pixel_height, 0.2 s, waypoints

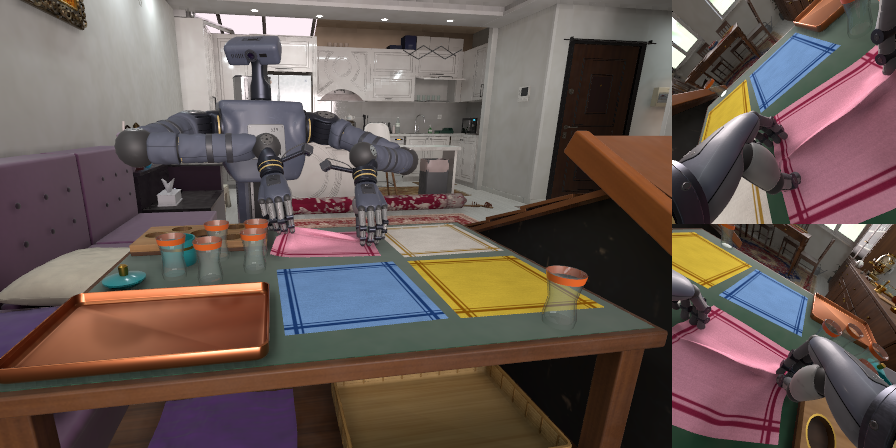R -112 242 874, 20 98 0, 13 -3 -99, 0, tips 14 45 122, 19 56 125, 3 52 124, -13 50 122, -28 52 109. L 67 272 895, -2 100 -2, -13 2 99, 56, tips 15 -11 124, 21 -81 125, 4 -82 125, -12 -83 122, -28 -84 109. Base. Camera 286, 0 26 97, 100 0 0

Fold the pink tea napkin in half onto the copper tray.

R289227044t505530482i500478490m501494496r500502500l500502500 L361237010500500500457t502470495i500517498m500510498r500508500l500508500
